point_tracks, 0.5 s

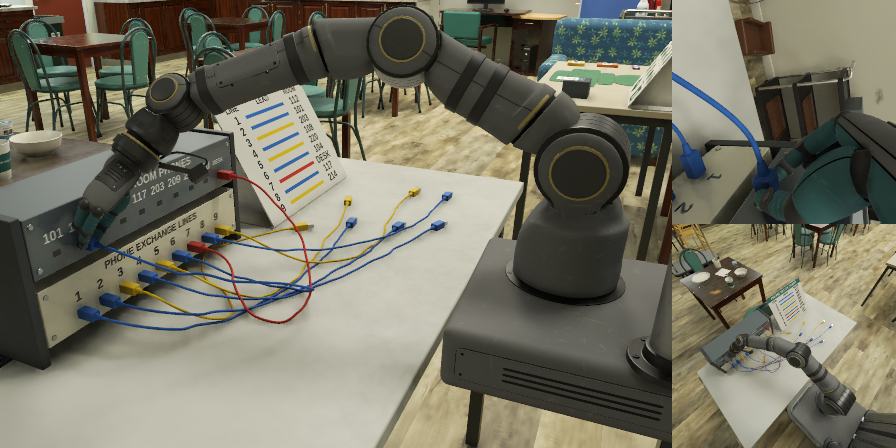R -332 19 810, -49 73 48, -32 36 -88, 3, tips 15 29 104, 15 52 106, 6 38 52. Base. Camera 1312, 0 -92 -39
0: (117.2, 168.0, 0.753)
1: (94.5, 233.5, 0.821)
2: (82.8, 240.1, 0.800)
3: (0.015, 0.029, 0.104)
4: (0.015, 0.052, 0.106)
5: (0.006, 0.038, 0.052)
base: (0.000, 0.000, 0.000)

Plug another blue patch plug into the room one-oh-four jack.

0: (128.7, 148.4, 0.731)
1: (107.3, 215.7, 0.803)
2: (91.5, 223.8, 0.777)
3: (0.015, 0.023, 0.103)
4: (0.013, 0.057, 0.105)
5: (0.006, 0.038, 0.054)
